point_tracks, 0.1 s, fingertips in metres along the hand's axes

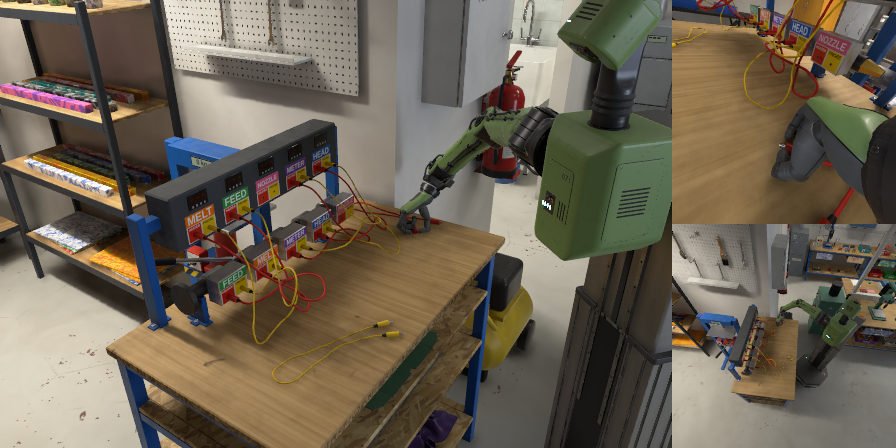R 247 37 1734, 8 99 10, -99 9 -10, 11, tips 18 29 105, 18 64 106, 6 44 72, -10 40 64. Base. Camera 855, -3 -88 -47
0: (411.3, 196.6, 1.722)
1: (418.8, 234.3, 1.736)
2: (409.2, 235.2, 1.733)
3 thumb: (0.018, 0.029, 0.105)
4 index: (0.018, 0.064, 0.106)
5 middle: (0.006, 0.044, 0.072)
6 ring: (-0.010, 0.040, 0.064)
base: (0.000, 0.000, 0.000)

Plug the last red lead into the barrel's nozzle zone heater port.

0: (411.2, 195.4, 1.725)
1: (417.8, 232.7, 1.746)
2: (409.1, 233.7, 1.743)
3 thumb: (0.017, 0.026, 0.106)
4 index: (0.017, 0.068, 0.108)
5 middle: (0.006, 0.044, 0.074)
6 ring: (-0.010, 0.040, 0.066)
